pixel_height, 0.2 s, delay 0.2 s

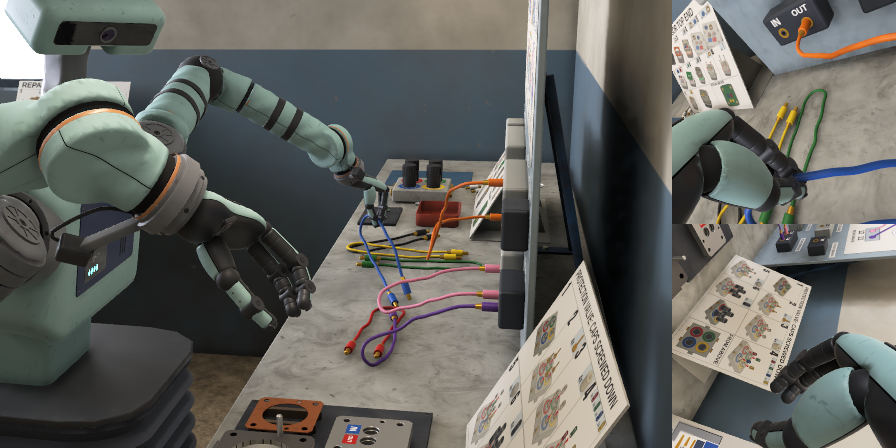R -50 272 691, 53 79 -31, 50 0 86, 27, tips 13 20 105, 18 59 106, 4 59 106. L 79 526 1830, 9 99 -6, -75 3 -66, 0, tips 13 -35 105, 18 -41 105, 3 -39 104. Base. Camera 659, 0 28 96, 100 2 0

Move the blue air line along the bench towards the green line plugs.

R279308387500500500501t500500500i500501500 L370239086500500500500t500492498i500506498m501500500 B500500500
